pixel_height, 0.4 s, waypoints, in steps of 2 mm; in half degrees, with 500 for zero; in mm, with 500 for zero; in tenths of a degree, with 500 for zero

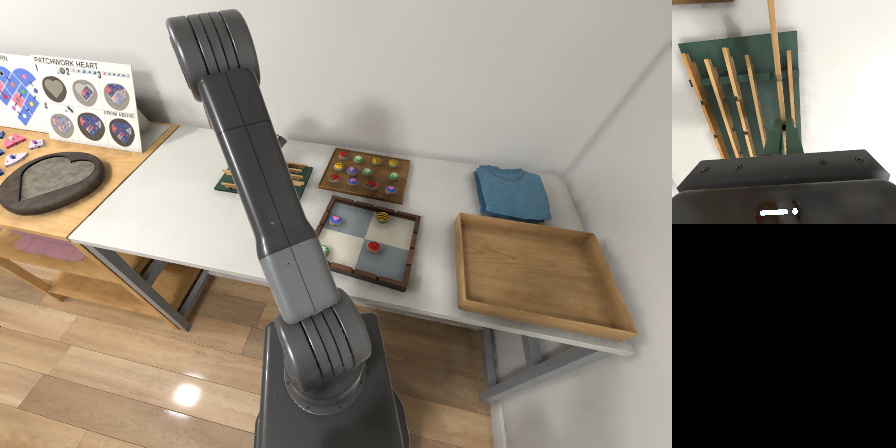R -236 621 713, 0 100 0, -22 0 -98, 5. Base. Camera 1513, 0 77 64, 100 0 0

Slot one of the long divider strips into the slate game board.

R294195450499505499495 B500500500
